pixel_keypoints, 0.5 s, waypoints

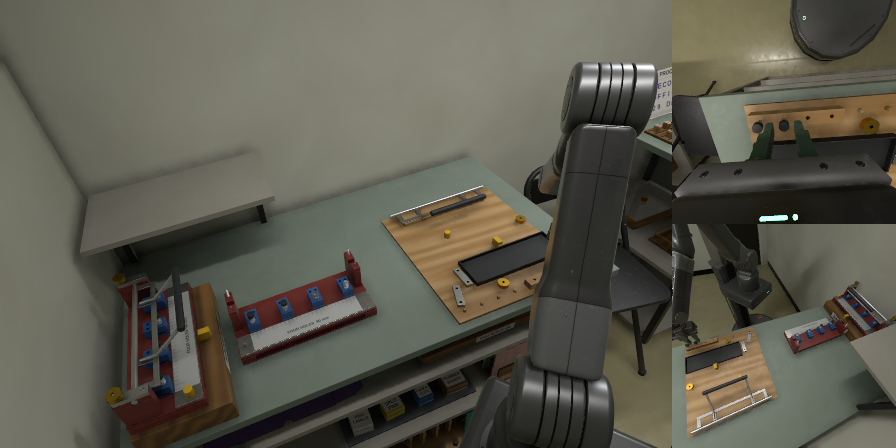R 566 84 1052, 10 77 63, -93 30 -22, 28. Base. Camera 851, -10 -77 -63

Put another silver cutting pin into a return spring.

R738498506728552502722555508 B500500500
